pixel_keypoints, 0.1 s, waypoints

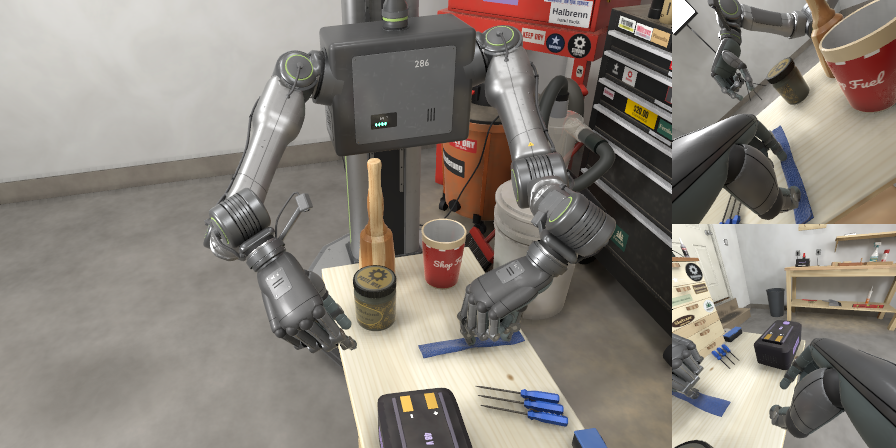R 16 171 876, 62 60 51, 16 53 -83, 14, tips 18 33 148, 18 79 149, 7 51 88, -12 48 79, -25 47 71. L 264 191 951, 4 87 50, 99 -9 9, 26, tips 18 -25 148, 18 -87 150, 8 -52 89, -12 -48 79, -25 -47 71. Camera 714, -6 -84 -55

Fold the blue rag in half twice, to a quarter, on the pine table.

R460598501507647503511672498t500501500i499499500m500500500r500500500l499500499 L671576503678659503649664502t501501500i500501500m500500500r500500499l500500500
